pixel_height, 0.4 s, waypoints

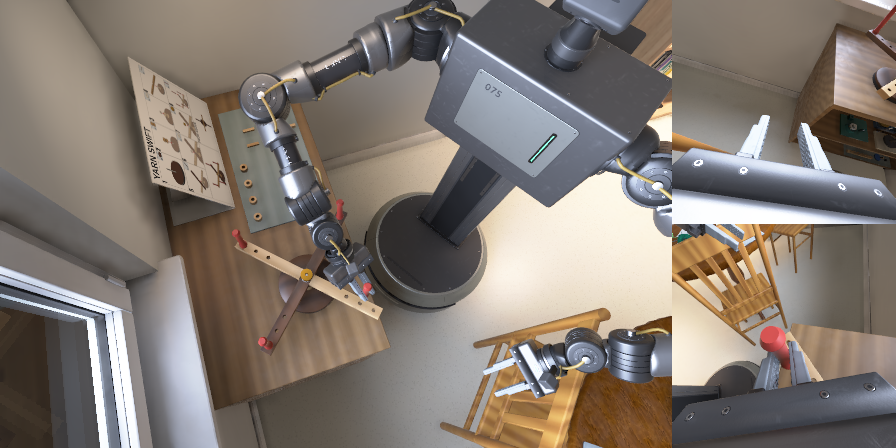R 97 982 207, 50 67 -55, -74 0 -67, 15. L 395 992 1, -68 67 -29, -40 0 92, 41. Base. Camera 1142, 2 93 37, 100 -2 0

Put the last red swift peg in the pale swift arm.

R376305153500503500485 L494380151500501500500 B500500500
